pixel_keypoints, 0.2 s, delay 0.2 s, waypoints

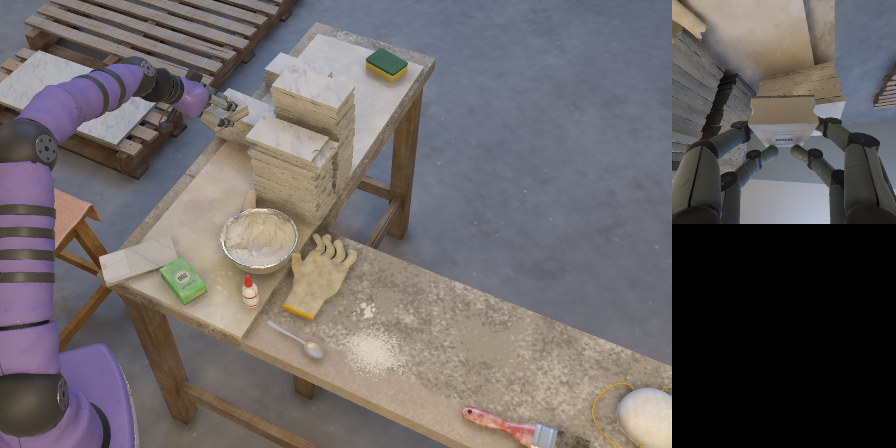R -246 -252 1614, 54 11 84, -68 -53 50, 50, tips 19 -33 147, 18 33 147, -18 15 143, -18 -15 143. Camera 1245, -1 -63 -78

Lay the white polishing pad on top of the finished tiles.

R362289512407316515390301510t500511497i499482496m500502500r500498500
